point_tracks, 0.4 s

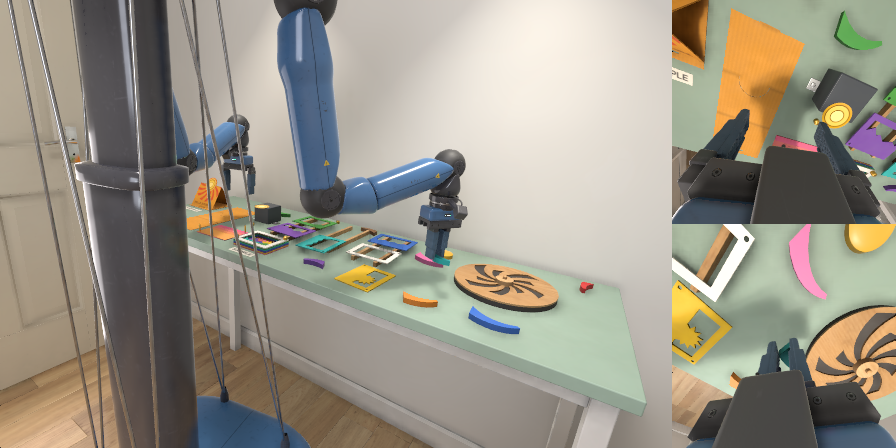R 252 74 917, -7 96 29, 93 -4 36, 17. L -353 -127 1309, -6 96 28, 92 16 -35, 94. Base. Camera 379, 6 -96 -28
0: (441.1, 206.5, 0.883)
1: (427.7, 252.7, 0.910)
2: (439.9, 251.7, 0.924)
10: (237.4, 154.7, 1.276)
11: (251.1, 190.1, 1.289)
12: (225.1, 186.1, 1.329)
base: (0.000, 0.000, 0.000)

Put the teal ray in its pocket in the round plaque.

0: (479.8, 211.6, 0.870)
1: (467.7, 259.1, 0.893)
2: (475.6, 256.7, 0.913)
10: (237.4, 154.7, 1.275)
11: (251.1, 190.1, 1.289)
12: (225.1, 186.1, 1.329)
